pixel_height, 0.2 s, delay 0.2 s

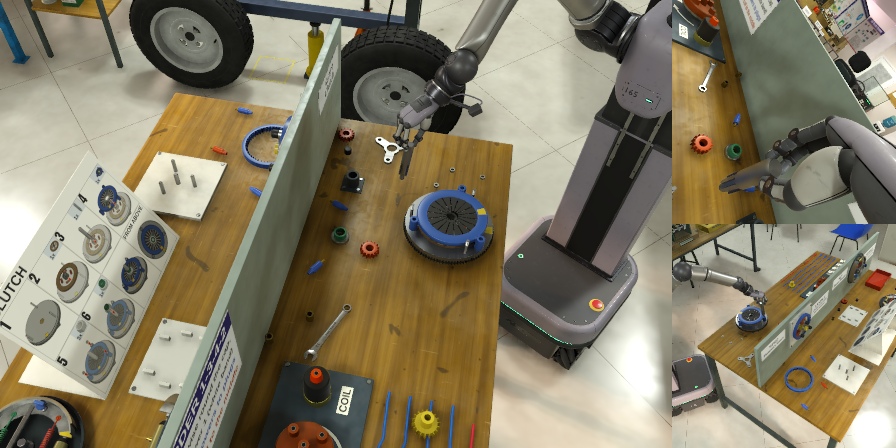R 162 988 1031, -12 99 -7, -89 -14 -44, 12, tips 13 25 104, 22 51 106, 5 48 105, -8 36 47. Base. Camera 1244, 0 78 63, 100 0 0

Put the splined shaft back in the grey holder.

R394141266490497511488t503518494i496486494m500496498r500500500 B500500500
